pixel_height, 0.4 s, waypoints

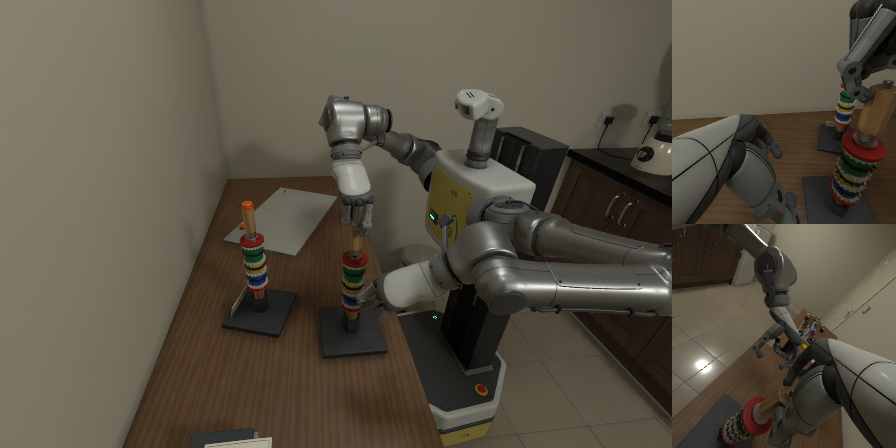R 53 385 613, -1 100 0, 19 0 -98, 17, tips 16 27 122, 18 74 123, 7 47 71, -11 46 62. L 98 479 498, -19 87 46, 92 0 38, 32, tips 14 -17 123, 16 -84 124, 7 -47 80, -11 -43 71. Base. Camera 710, 1 52 85, 100 -2 0

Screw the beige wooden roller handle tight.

R356228324500413499494t501504500i500496501m499500510r500497509 L380298230500500500499t500501500i500500499m500500500r500500500 B500500500
